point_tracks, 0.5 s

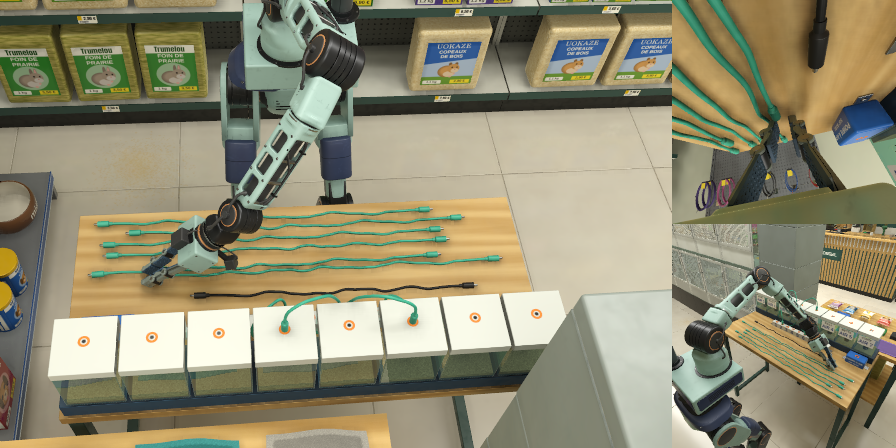R -395 108 1661, -74 44 51, 10 83 -55, 20. Camera 2280, 6 -56 -82
0: (186.7, 249.8, 1.600)
1: (151.0, 265.3, 1.672)
2: (150.4, 281.3, 1.650)

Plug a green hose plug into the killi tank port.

0: (192.3, 247.7, 1.604)
1: (156.5, 260.5, 1.680)
2: (155.9, 281.9, 1.651)
